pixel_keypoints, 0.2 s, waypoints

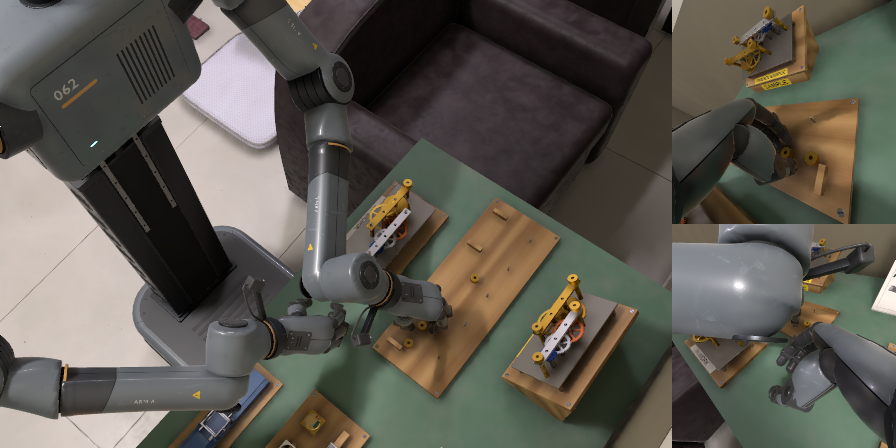R -27 146 1167, 12 -25 96, 96 29 -4, 30, tips 17 23 123, 26 70 125, 6 70 125, -15 71 121. L 151 178 1180, 11 47 88, -99 9 7, 21, tips 16 -29 123, 25 -66 124, 6 -66 125, -13 -41 67. Base. Camera 1158, -7 -47 -88

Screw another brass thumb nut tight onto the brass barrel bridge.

R474666500469617500499631500t500500500i500500500m500499500r500500500 L584613503574650502594648503t500496500i500504500m500505500r500500501 B500500500
